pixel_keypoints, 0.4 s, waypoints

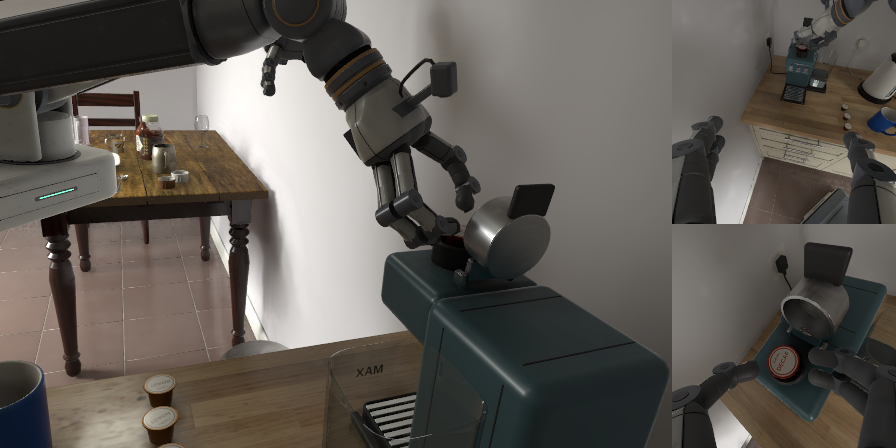R 115 0 487, 58 81 7, -53 44 -73, 47, tips 0 -33 130, 12 31 130, -12 31 131. L -38 -213 814, 37 82 -43, -85 11 -52, 126, tips 0 75 145, 12 -74 147, -12 -74 147. Camera 423, 7 -94 -34

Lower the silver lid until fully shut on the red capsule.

R531311463633438443613477439t500500500i500500500m500500500 L450221500433295500514299500
